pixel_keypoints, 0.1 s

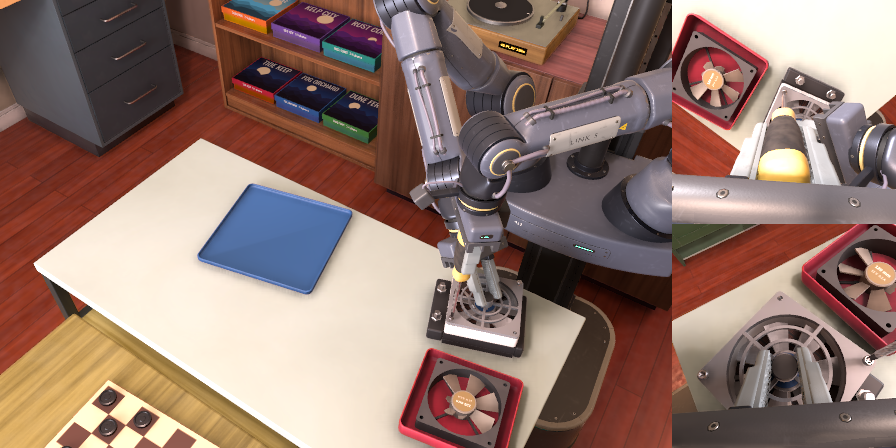R 270 127 1106, 32 93 16, -87 35 -35, 24. L 203 52 973, 0 70 72, -7 -71 70, 31. Base. Camera 963, 0 -70 -72

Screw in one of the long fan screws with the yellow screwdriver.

R630511500656599498643610502 L640465500621537493636558507 B500500500
